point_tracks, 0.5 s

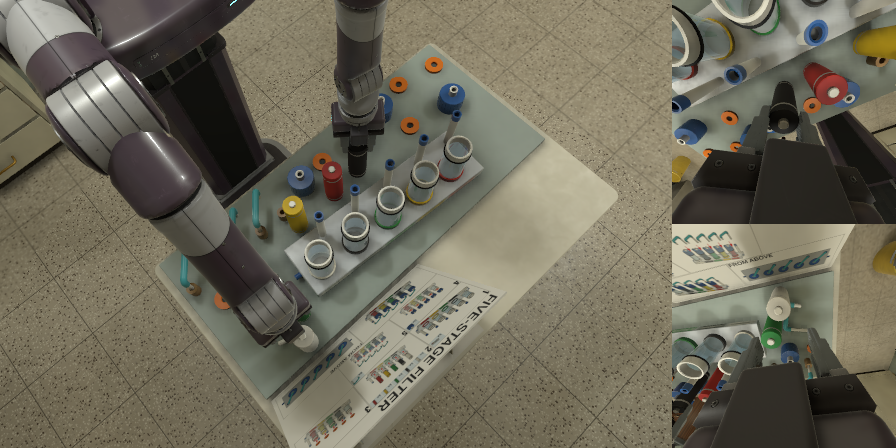R -86 167 807, 3 31 95, -75 63 -18, 65. L 44 -164 960, 4 32 95, -100 6 2, 40. Base. Camera 1854, -4 -32 -95
0: (274.2, 311.0, 0.693)
1: (304.0, 303.9, 0.814)
2: (265.9, 337.1, 0.799)
10: (356.9, 110.9, 0.847)
11: (341.9, 143.8, 0.961)
12: (371.2, 142.0, 0.960)
base: (0.000, 0.000, 0.000)

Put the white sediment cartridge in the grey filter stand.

0: (287.5, 322.2, 0.707)
1: (315.7, 314.5, 0.828)
2: (278.0, 346.9, 0.813)
10: (356.7, 98.9, 0.801)
11: (343.4, 134.7, 0.915)
12: (369.3, 133.4, 0.914)
